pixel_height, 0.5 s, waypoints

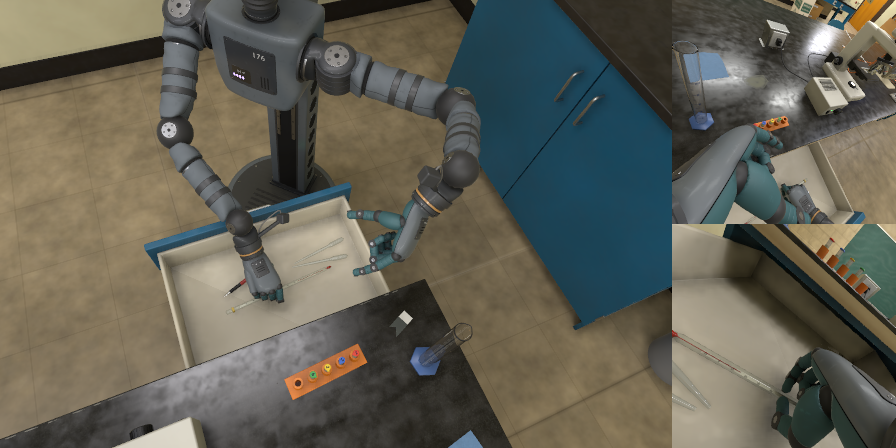R -73 1115 379, 10 99 -13, 46 -17 -87, 1, tips 18 36 106, 18 57 108, 7 45 62, -10 42 56, -22 42 51. L 94 731 346, -84 53 11, -13 -39 91, 62, tips 15 6 124, 15 -99 125, 6 -43 74, -10 -40 66, -21 -39 59. Camera 1127, 7 88 46, 100 -8 0

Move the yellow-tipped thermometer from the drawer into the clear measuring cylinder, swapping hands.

R256279076511497504499t500505497i501495497m500499500r500500500l500500500 L335248413494511509468t500479483i501524482m500500500r500500501l500500500
